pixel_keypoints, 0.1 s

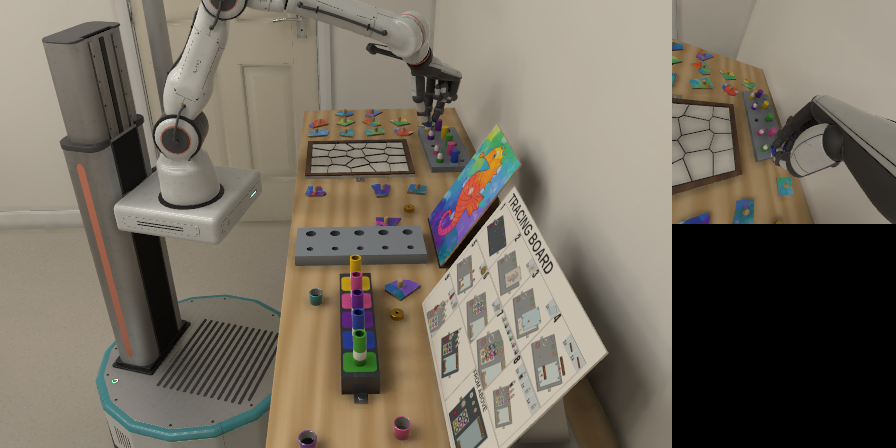R 246 -289 1603, 7 83 56, 62 -47 62, 5, tips 22 53 176, 34 77 178, 8 81 178, -14 60 80, -31 59 72. Base. Camera 766, -2 -86 -52

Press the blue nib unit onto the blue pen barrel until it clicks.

R587283467585352469589348466t501508498i499496499m500494497r500501499l500501500
